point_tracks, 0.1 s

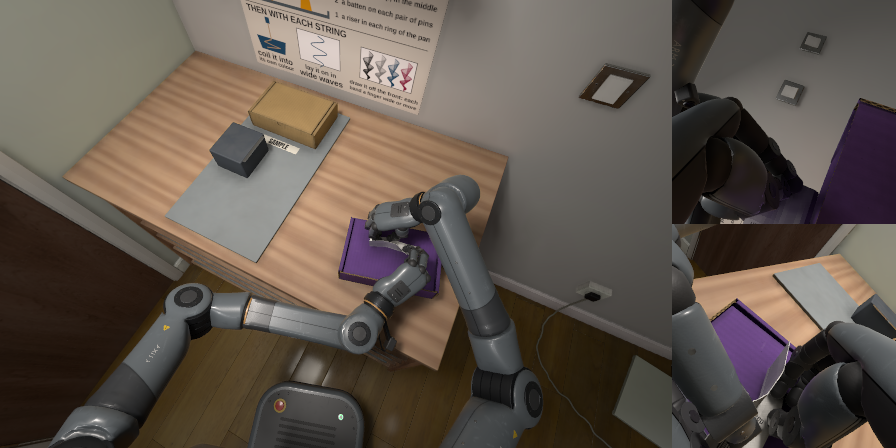R 119 32 764, 2 44 90, -98 -16 9, 10, tips 16 35 121, 25 60 123, 6 62 124, -14 65 121. L 180 77 719, 29 -52 80, -68 47 56, 0, tips 12 -45 121, 23 -41 121, 6 -53 126, -12 -43 119. Base. Camera 1636, -3 -45 -89
0: (391.3, 213.1, 0.656)
1: (390.3, 237.2, 0.762)
2: (378.0, 235.2, 0.765)
3: (0.016, 0.035, 0.121)
4: (0.025, 0.060, 0.123)
5: (0.006, 0.062, 0.124)
6: (-0.014, 0.065, 0.121)
10: (408.2, 293.8, 0.623)
11: (410.3, 258.6, 0.725)
12: (417.5, 255.0, 0.714)
13: (0.012, -0.045, 0.121)
14: (0.023, -0.041, 0.121)
15: (0.006, -0.053, 0.126)
16: (-0.012, -0.043, 0.119)
base: (0.000, 0.000, 0.000)

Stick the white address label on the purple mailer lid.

0: (390.9, 214.4, 0.661)
1: (390.3, 238.5, 0.767)
2: (376.6, 236.2, 0.770)
3: (0.017, 0.028, 0.123)
4: (0.025, 0.065, 0.125)
5: (0.006, 0.065, 0.125)
6: (-0.015, 0.066, 0.121)
10: (408.4, 293.7, 0.623)
11: (410.5, 258.5, 0.724)
12: (417.7, 254.8, 0.713)
13: (0.015, -0.056, 0.117)
14: (0.023, -0.036, 0.119)
15: (0.006, -0.046, 0.123)
